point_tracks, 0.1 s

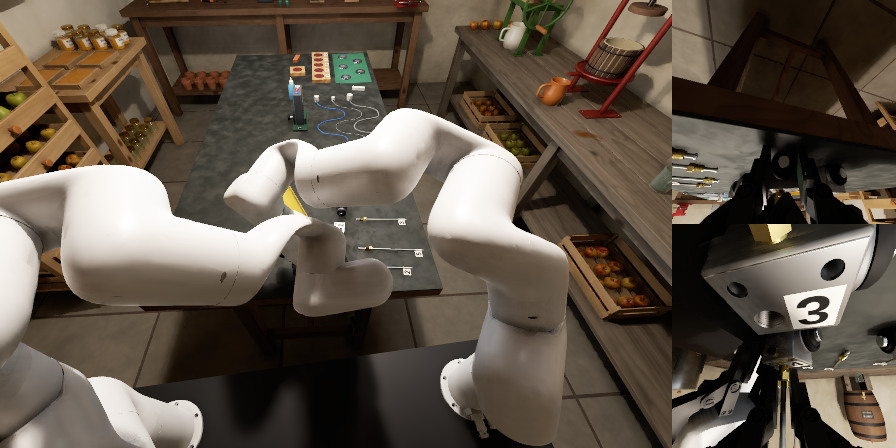R -17 90 696, 67 59 45, 27 -76 60, 11. L 0 141 700, -20 19 96, -92 30 -25, 26. Camera 661, 0 -63 -77
0: (291.7, 231.5, 0.642)
1: (326.3, 265.7, 0.686)
2: (329.9, 254.9, 0.705)
10: (346.5, 281.0, 0.585)
11: (326.1, 284.2, 0.695)
12: (343.7, 277.6, 0.706)

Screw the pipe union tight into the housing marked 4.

0: (300.2, 220.6, 0.660)
1: (326.6, 262.1, 0.692)
2: (331.7, 256.4, 0.703)
10: (346.4, 281.0, 0.586)
11: (331.1, 282.4, 0.699)
12: (338.7, 279.5, 0.704)
